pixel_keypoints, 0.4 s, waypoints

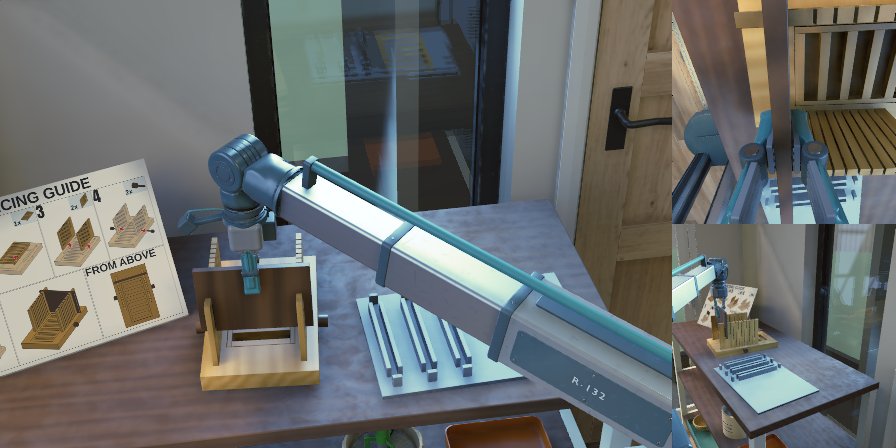R -137 95 1642, 4 82 57, -3 -57 82, 9. Base. Camera 1208, -4 -82 -58

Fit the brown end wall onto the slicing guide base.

R410502503417597505416585501
